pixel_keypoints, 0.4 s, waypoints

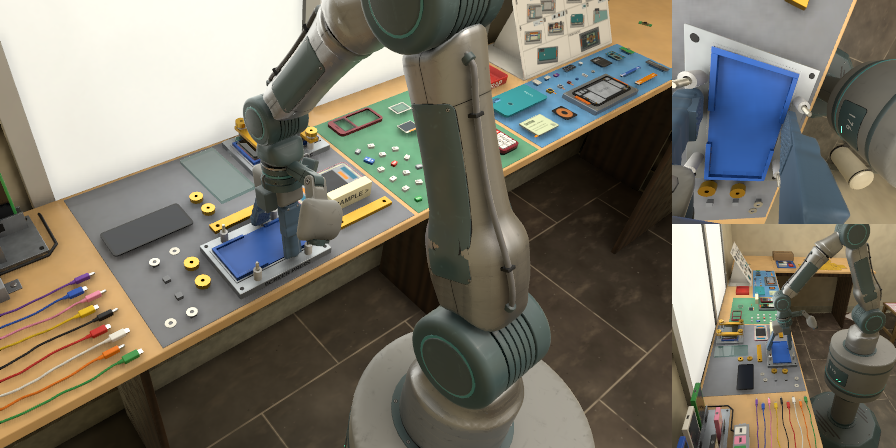R -79 42 1018, 4 82 57, 62 43 -66, 87. Base. Camera 760, 6 -73 -68

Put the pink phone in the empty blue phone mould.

R447440491
